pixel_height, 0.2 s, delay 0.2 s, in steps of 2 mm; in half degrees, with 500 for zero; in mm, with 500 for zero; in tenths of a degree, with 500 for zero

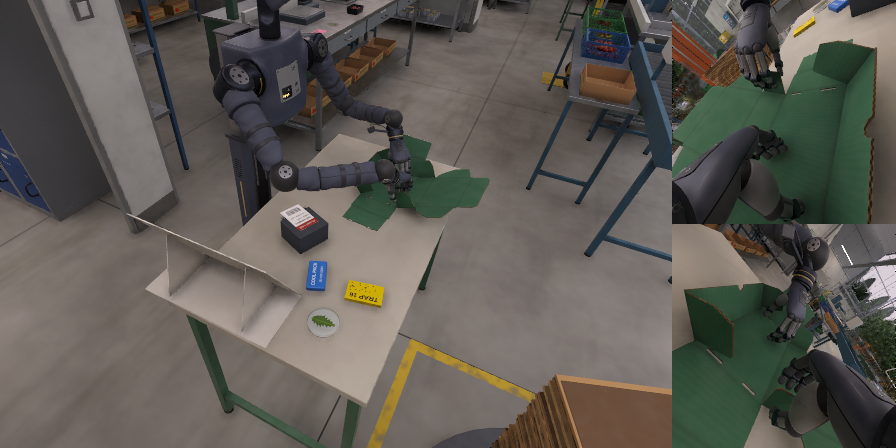R 260 860 1108, 25 97 4, 42 -14 90, 33, tips 15 23 124, 21 71 126, 4 71 126, -13 72 122, -27 74 109. L 279 904 1306, 1 100 -1, -28 1 96, 70, tips 14 -4 124, 22 -87 126, 4 -90 125, -12 -91 122, -28 -92 108. Base. Camera 1721, 3 68 74, 100 -4 0

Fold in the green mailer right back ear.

R396195429500500500490t500505500i500494500m500494500r500494500l500495500 L392175403501500501501t502498500i499498500m500500501r500500500l500500500
